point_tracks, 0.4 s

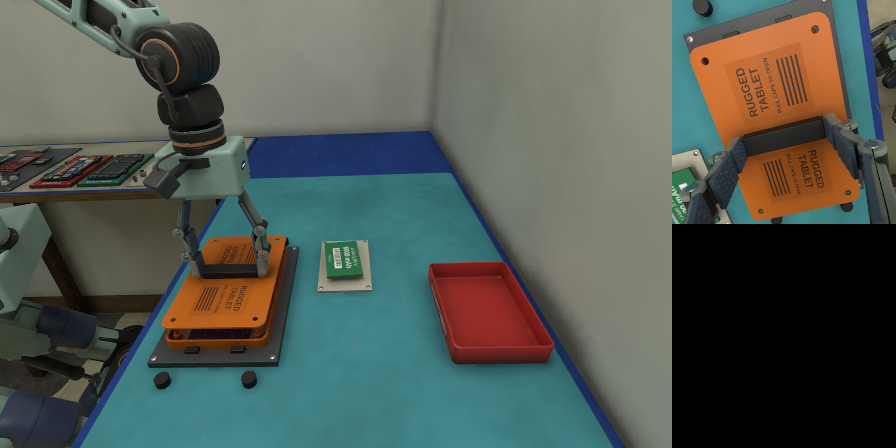R -157 57 561, 5 86 52, -100 3 5, 83. Base. Camera 400, -4 -86 -52
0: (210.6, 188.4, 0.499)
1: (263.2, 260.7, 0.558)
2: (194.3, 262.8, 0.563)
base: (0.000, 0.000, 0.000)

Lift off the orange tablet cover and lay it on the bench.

0: (244.9, 163.0, 0.572)
1: (285.5, 229.5, 0.631)
2: (229.6, 231.4, 0.636)
